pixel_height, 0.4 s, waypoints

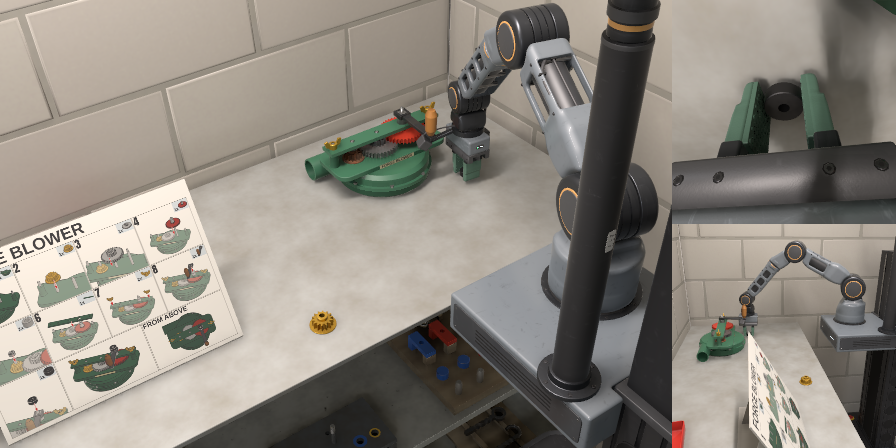R 221 995 1430, 1 100 -1, -43 1 90, 29. Base. Camera 1015, -4 62 78, 100 7 0

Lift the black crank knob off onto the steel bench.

R465171014500500500471 B500500500
